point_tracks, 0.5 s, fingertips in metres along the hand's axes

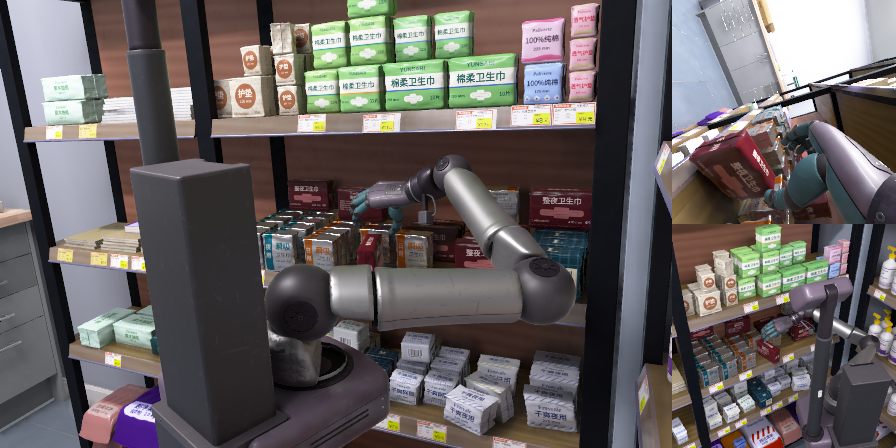R 88 2 1236, -16 61 78, -95 -31 4, 69, tips 15 5 124, 21 89 126, 4 89 125, -12 89 121, -27 91 108. Base. Camera 1330, -7 -97 -25
0: (385.9, 189.6, 1.143)
1: (392.2, 230.1, 1.234)
2: (354.9, 218.1, 1.238)
3 thumb: (0.015, 0.005, 0.124)
4 index: (0.021, 0.089, 0.126)
5 middle: (0.004, 0.089, 0.125)
6 ring: (-0.012, 0.089, 0.121)
7 little: (-0.027, 0.091, 0.108)
base: (0.000, 0.000, 0.000)

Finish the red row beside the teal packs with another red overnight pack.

0: (390.3, 191.1, 1.139)
1: (396.6, 232.3, 1.229)
2: (359.9, 218.7, 1.237)
6 ring: (-0.012, 0.090, 0.121)
7 little: (-0.028, 0.091, 0.108)
